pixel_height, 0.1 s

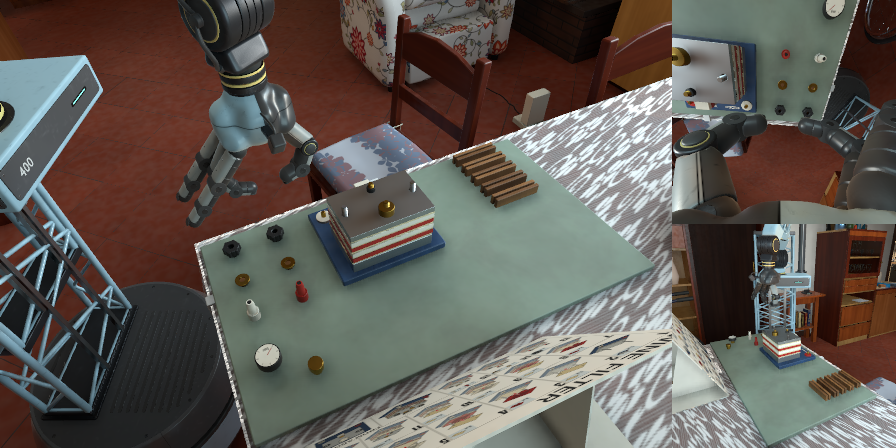R -151 484 548, -2 100 -1, -90 -3 -43, 38, tips 0 -33 158, 30 124 158, 0 28 160, -30 125 156. Base. Camera 709, -7 73 68, 100 9 0

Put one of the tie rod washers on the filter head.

R274214159500505500498t500503500i500501499m500500500r500500500 B500500500
